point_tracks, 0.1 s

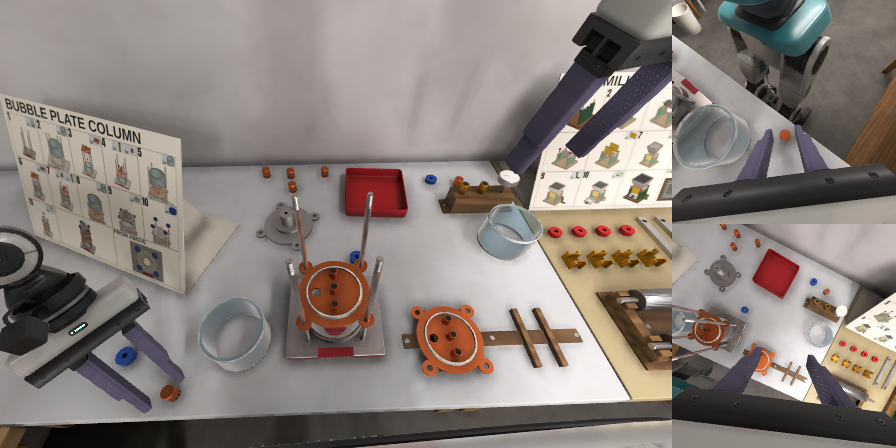R 255 -86 333, -5 52 85, 95 -25 21, 83. L -263 243 420, 37 81 46, -68 57 -46, 40. Base. Head -4 51. Camera 524, 0 -63 -78
0: (652.3, 42.1, 0.231)
1: (514.9, 159.6, 0.323)
2: (583.8, 142.1, 0.344)
10: (97.5, 335.5, 0.365)
11: (138.3, 403.4, 0.406)
12: (177.2, 369.6, 0.433)
base: (0.000, 0.000, 0.000)
head: (-0.071, 0.890)

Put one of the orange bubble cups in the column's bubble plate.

0: (651.8, 42.1, 0.231)
1: (514.8, 159.7, 0.323)
2: (583.6, 142.1, 0.344)
10: (105.4, 340.0, 0.378)
11: (144.2, 405.0, 0.420)
12: (181.5, 372.2, 0.447)
